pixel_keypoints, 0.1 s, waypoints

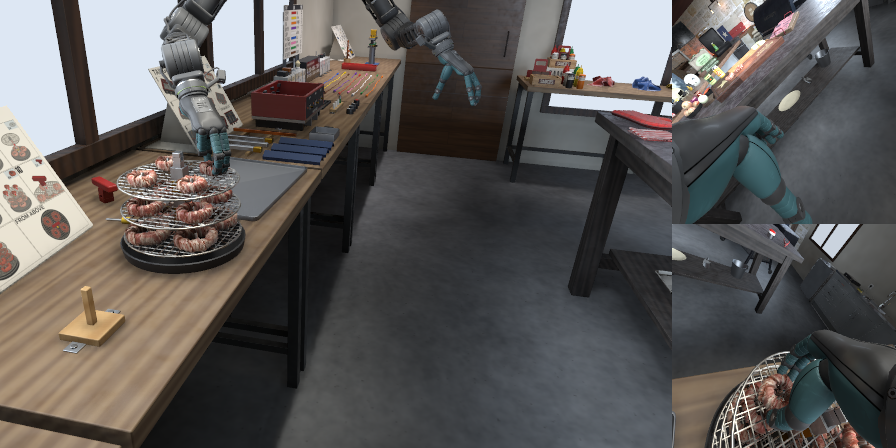R -255 -126 1047, -5 91 42, 56 37 -74, 46, tips 14 15 124, 24 76 125, 6 77 126, -10 43 56. L 355 -376 1502, -5 91 42, -86 -25 45, 96, tips 15 12 123, 21 -106 124, 4 -106 125, -13 -107 122. Base. Camera 1368, 5 -91 -42

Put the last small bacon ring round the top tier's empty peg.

R375323500371401502385417498t500497500i500504500m500504500r500500500 L623249500 B500500500
